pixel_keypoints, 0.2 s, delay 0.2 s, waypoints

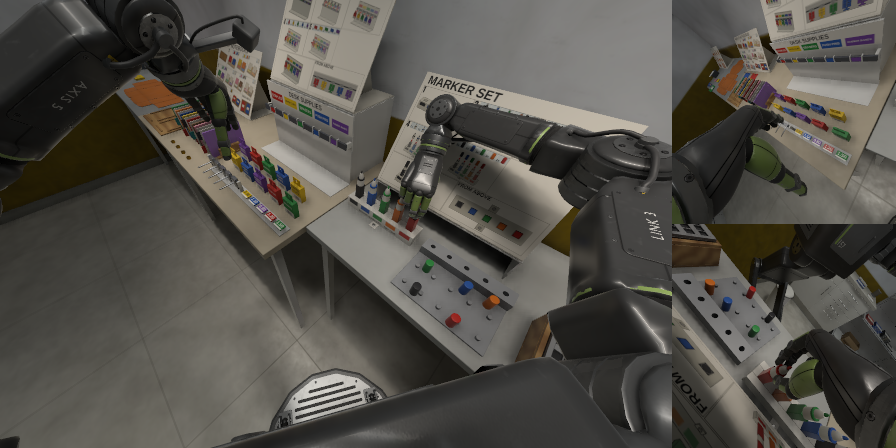R 211 -38 577, 1 65 76, -43 69 -59, 13, tips 15 33 124, 24 62 126, 6 62 125, -10 40 64, -21 39 57. L -211 -171 444, 0 66 75, 21 74 -64, 96, tips 15 12 123, 21 -106 124, 4 -106 125, -13 -107 122, -28 -104 102. Base. Camera 523, 0 -66 -76

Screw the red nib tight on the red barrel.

R595419500582474491578480509t502515495i499491497m500492497r500500497l501500497 L366263498390394499396351499 B500500500
